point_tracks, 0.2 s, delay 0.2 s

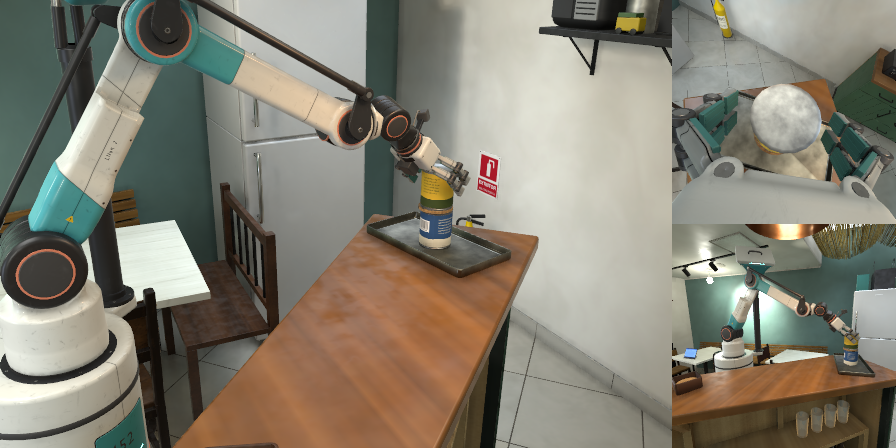R 237 -99 1420, 53 44 72, 69 27 -67, 120. Camera 594, 0 -93 -37
0: (416.0, 152.2, 1.333)
1: (415.3, 173.3, 1.467)
2: (464.6, 186.7, 1.373)

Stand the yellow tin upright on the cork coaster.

0: (417.0, 122.7, 1.309)
1: (416.2, 146.9, 1.443)
2: (466.4, 158.7, 1.349)
